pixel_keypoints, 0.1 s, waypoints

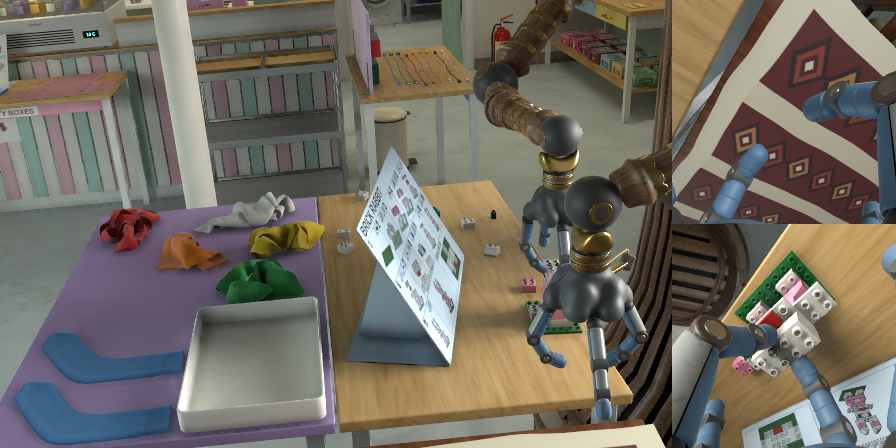R 457 85 1628, 8 91 41, -100 5 8, 26, tips 0 -22 178, 115 0 177, 0 23 178, -115 0 177. L 401 226 1259, 8 91 41, 99 -4 -12, 53, tips 0 36 166, 146 0 158, 0 -36 166, -146 0 158. Base. Camera 909, -8 -91 -41

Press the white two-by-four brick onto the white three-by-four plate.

R718481500723558500708559500t500512494i500500500m500483491r500500500 L748611500767707500724707500t500500500i500500500m500500499r500500501 B500500500
